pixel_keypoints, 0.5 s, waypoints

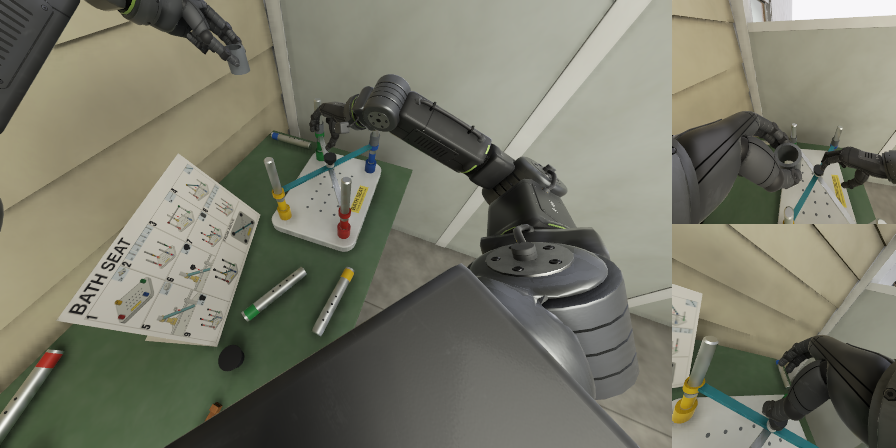R -35 -216 556, -36 41 84, -53 -83 17, 49, tips 12 9 104, 20 70 106, 5 69 105, -8 34 55, -18 33 50. L -174 -293 386, 62 40 68, 9 82 -57, 27, tips 13 -18 104, 19 -57 105, 5 -59 105, -8 -36 47, -18 -35 43. Base. Camera 652, 0 -57 -82

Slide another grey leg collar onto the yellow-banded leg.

R503304500t500500500i500499500m500500500r500500500l500500500 L318132496397250508401239486t500487497i499506498m500506498r500501501l500500500 B500500500
